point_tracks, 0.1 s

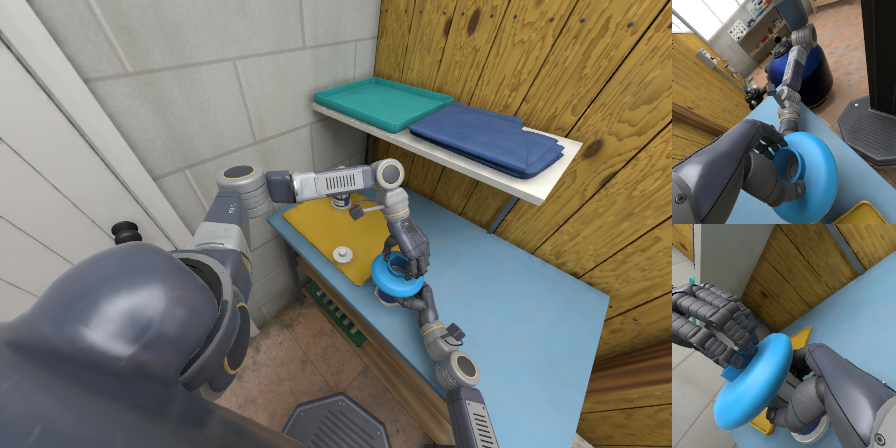R 170 167 640, -78 -38 50, 62 -57 54, 53, tips 15 12 124, 21 80 126, 4 80 125, -12 85 122, -27 79 109. L 162 107 578, 0 70 72, -58 -58 57, 55, tips 22 -12 124, 21 -82 125, 3 -83 125, -13 -76 122, -28 -78 109. Base. Camera 648, 0 -69 -72
0: (436.9, 305.2, 0.580)
1: (388.3, 290.9, 0.620)
2: (400.6, 272.7, 0.659)
3: (0.015, 0.012, 0.124)
4: (0.021, 0.080, 0.126)
5: (0.004, 0.080, 0.125)
6: (-0.012, 0.085, 0.122)
7: (-0.027, 0.079, 0.109)
10: (408.7, 233.8, 0.492)
11: (387.2, 254.9, 0.599)
12: (408.8, 275.0, 0.556)
13: (0.022, -0.012, 0.124)
14: (0.021, -0.082, 0.125)
15: (0.003, -0.083, 0.125)
16: (-0.013, -0.076, 0.122)
17: (-0.028, -0.078, 0.109)
base: (0.000, 0.000, 0.000)

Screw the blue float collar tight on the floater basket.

0: (436.8, 305.2, 0.580)
1: (389.5, 289.0, 0.624)
2: (399.1, 274.5, 0.655)
3: (0.016, 0.048, 0.115)
4: (0.020, 0.063, 0.123)
5: (0.004, 0.069, 0.123)
6: (-0.012, 0.079, 0.121)
7: (-0.027, 0.075, 0.109)
10: (409.1, 234.2, 0.490)
11: (383.0, 257.0, 0.594)
12: (413.6, 273.0, 0.560)
13: (0.018, -0.005, 0.124)
14: (0.021, -0.087, 0.125)
15: (0.004, -0.087, 0.125)
16: (-0.013, -0.085, 0.122)
17: (-0.028, -0.088, 0.109)
